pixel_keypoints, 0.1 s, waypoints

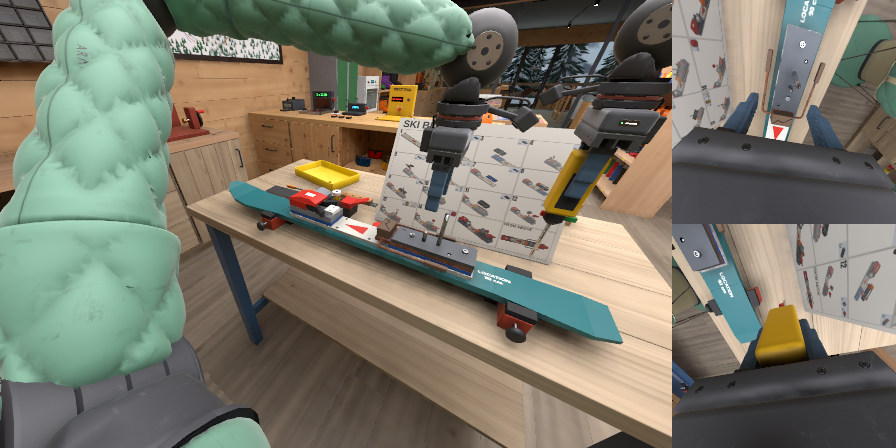R 412 -68 389, 0 84 55, 54 -46 70, 42. L 187 -53 413, 1 83 55, -54 47 -70, 68. Base. Camera 1224, 0 -84 -55

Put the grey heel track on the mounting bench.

R777342527734460535728443514 L614436583592540575602504565 B500499500
